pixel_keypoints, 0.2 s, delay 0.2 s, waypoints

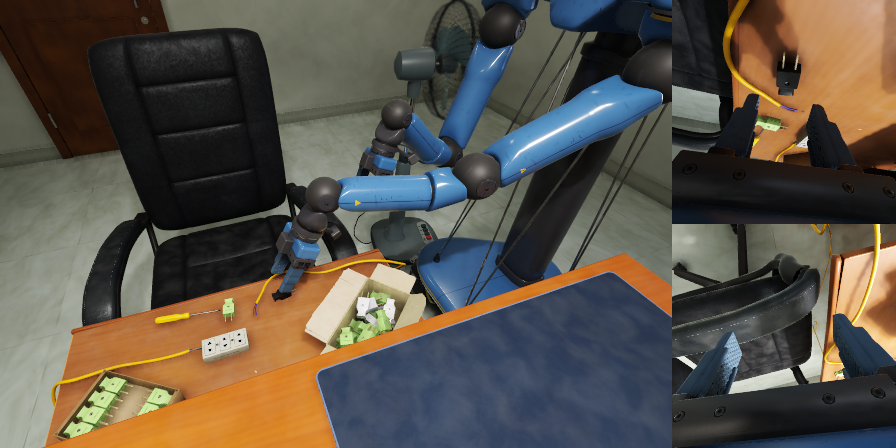R 81 -75 943, -31 87 39, 36 49 -80, 94. L -122 122 787, -44 80 40, 42 58 -70, 50. Camera 660, -1 -76 -64

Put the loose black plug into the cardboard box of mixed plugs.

L467522509451600509442567508
